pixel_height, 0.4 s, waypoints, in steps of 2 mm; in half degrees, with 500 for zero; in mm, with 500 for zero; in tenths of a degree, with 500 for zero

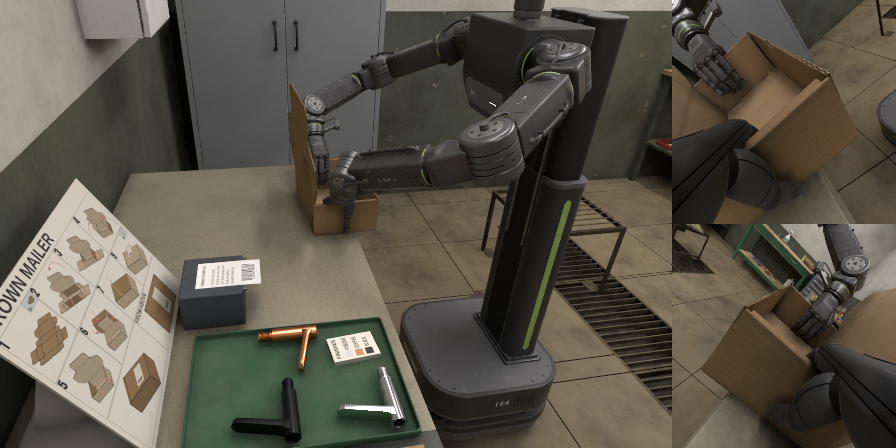R -27 563 1220, 4 99 -17, 20 -17 -96, 20, tips 14 32 105, 18 66 108, 3 64 108, -11 64 105, -24 85 87. L 30 583 981, 4 100 -6, 23 -7 -97, 5, tips 14 -30 105, 17 -47 104, 4 -47 104, -10 -49 102, -24 -46 92. Base. Camera 1398, 1 51 86, 100 -2 0

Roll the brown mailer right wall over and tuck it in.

R321177417500501500484t501528486i500509498m500516501r500518500l500501500 L344232400500500496496t501485494i500504499m500502500r500500500l501502500 B500500500
